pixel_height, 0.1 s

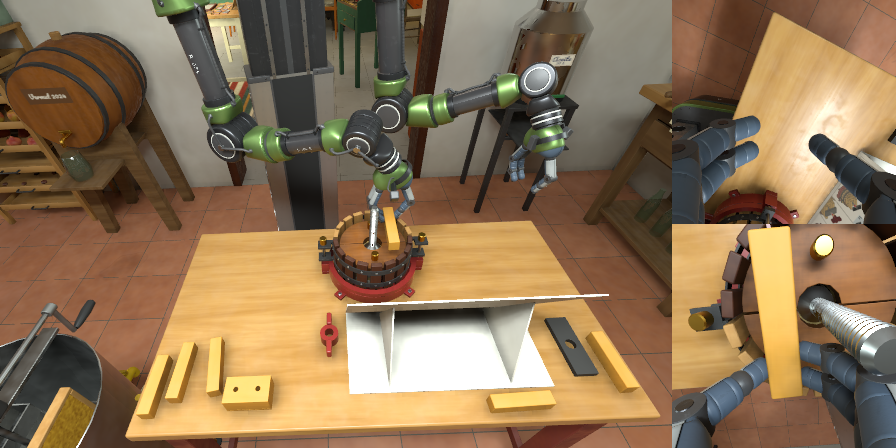R 114 563 633, 0 100 0, -100 0 -2, 20, tips 0 -19 144, 12 18 147, -12 18 146. L 466 517 692, 0 100 0, 36 0 -93, 40, tips 0 29 146, 12 -27 147, -12 -28 147. Base. Camera 730, -2 68 73, 100 3 0

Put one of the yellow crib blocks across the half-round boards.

R388214164496500502485t500524489i500476490m500479491 L526180213500500500501t500500500i500500500m500500500 B500500500
